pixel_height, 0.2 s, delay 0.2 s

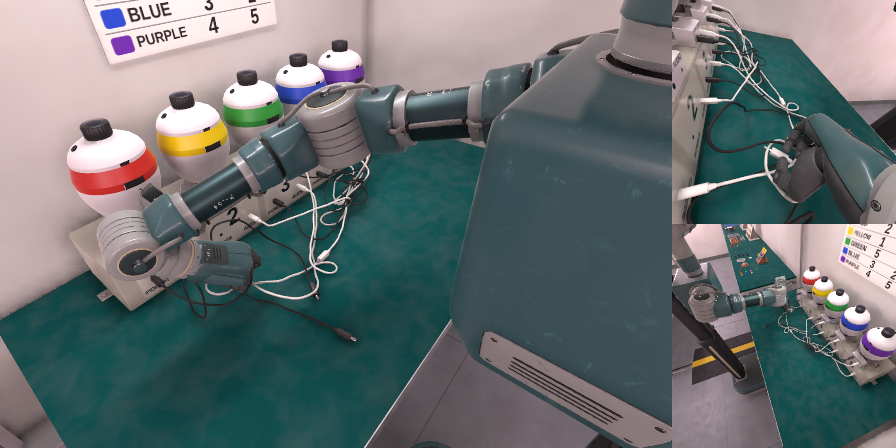R -199 488 466, -10 93 34, 96 0 28, 1, tips 18 35 107, 19 56 108, 7 44 63, -10 43 56, -22 41 51. Base. Camera 538, -2 62 78, 100 3 0

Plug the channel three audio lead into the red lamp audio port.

R239284063466510492499t500505496i501495497m500500500r500500500l500500500 B500500500
